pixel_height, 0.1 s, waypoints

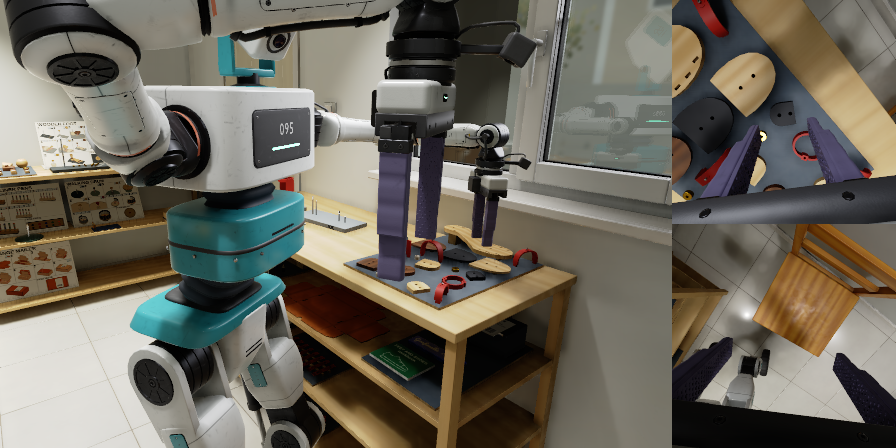R 82 154 455, 0 100 0, -41 0 -91, 128. L 381 352 1108, 0 100 0, 8 0 -100, 59. Base. Camera 472, 0 28 96, 100 -1 0

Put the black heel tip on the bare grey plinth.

R410244319 L480239114500501500500 B500500499
